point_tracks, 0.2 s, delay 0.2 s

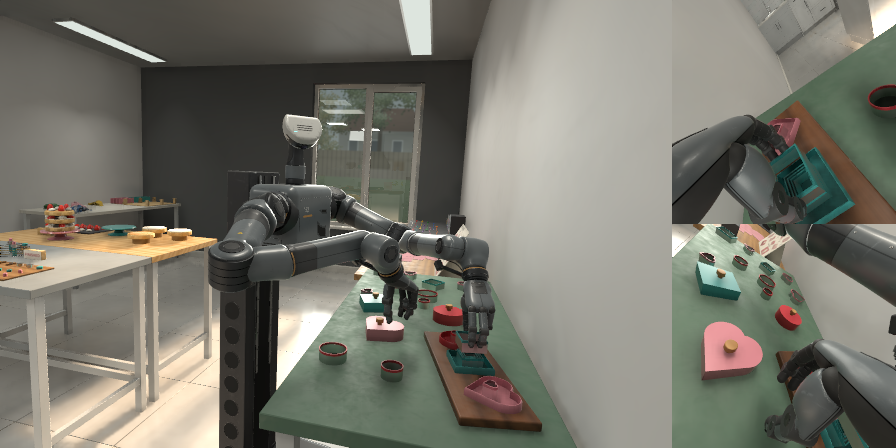R 164 246 1057, -5 99 14, 73 -6 69, 43, tips 17 17 123, 26 76 124, 6 77 124, -13 40 67. L 337 277 977, -4 99 12, 5 -12 99, 58, tips 17 -9 124, 27 -84 125, 6 -84 125, -13 -42 58. Base. Camera 481, 5 -99 -13
0: (399.0, 271.1, 1.041)
1: (388.3, 316.9, 1.036)
2: (402.9, 311.8, 1.079)
3: (0.017, 0.017, 0.123)
4: (0.026, 0.076, 0.124)
5: (0.006, 0.077, 0.124)
6: (-0.013, 0.040, 0.067)
10: (474.2, 287.5, 0.962)
11: (465.9, 328.3, 1.015)
12: (475.0, 340.9, 0.938)
13: (0.017, -0.009, 0.124)
14: (0.027, -0.084, 0.125)
15: (0.006, -0.084, 0.125)
16: (-0.013, -0.042, 0.058)
base: (0.000, 0.000, 0.000)

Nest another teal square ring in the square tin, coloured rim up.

0: (399.0, 271.0, 1.041)
1: (388.4, 316.8, 1.036)
2: (402.8, 311.8, 1.079)
4: (0.027, 0.076, 0.124)
10: (473.6, 292.6, 0.962)
11: (466.1, 334.3, 1.008)
12: (473.7, 344.8, 0.945)
13: (0.017, -0.018, 0.124)
14: (0.027, -0.080, 0.125)
15: (0.006, -0.081, 0.125)
